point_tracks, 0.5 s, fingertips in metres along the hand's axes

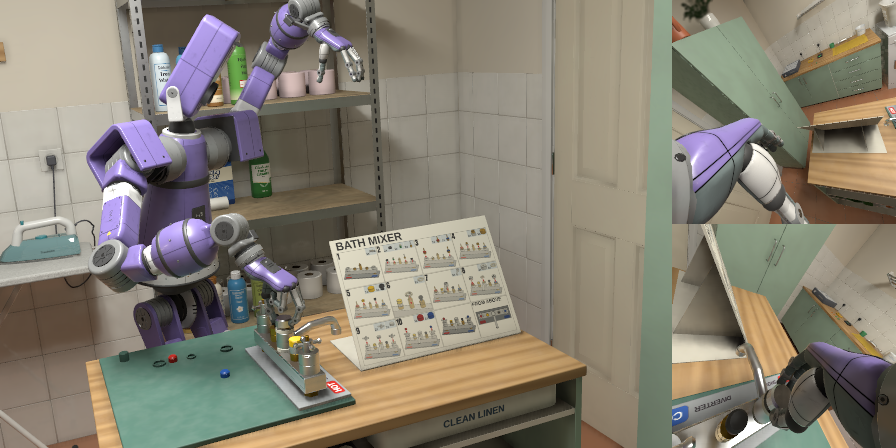R -112 202 1547, 6 97 24, 91 5 -42, 31, tips 15 23 124, 24 69 125, 6 70 125, -10 43 55. L 4 -400 1974, 6 97 24, -84 -8 54, 96, tips 15 12 123, 21 -106 124, 4 -106 125, -13 -107 122. Base. Camera 704, -7 -97 -24
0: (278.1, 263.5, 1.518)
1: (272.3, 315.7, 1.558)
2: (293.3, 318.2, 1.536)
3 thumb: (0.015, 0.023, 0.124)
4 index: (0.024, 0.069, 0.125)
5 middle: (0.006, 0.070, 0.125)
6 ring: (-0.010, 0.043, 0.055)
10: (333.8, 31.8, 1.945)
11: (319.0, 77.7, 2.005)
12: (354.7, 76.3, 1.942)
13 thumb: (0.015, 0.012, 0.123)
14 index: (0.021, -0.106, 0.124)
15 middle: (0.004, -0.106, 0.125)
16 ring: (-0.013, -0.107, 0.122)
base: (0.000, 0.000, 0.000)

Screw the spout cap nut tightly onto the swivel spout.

0: (280.9, 264.3, 1.512)
1: (273.7, 316.6, 1.553)
2: (297.5, 319.3, 1.528)
3 thumb: (0.015, 0.020, 0.124)
4 index: (0.024, 0.073, 0.125)
5 middle: (0.006, 0.073, 0.126)
10: (333.6, 31.7, 1.945)
11: (318.9, 77.6, 2.005)
12: (354.5, 76.3, 1.943)
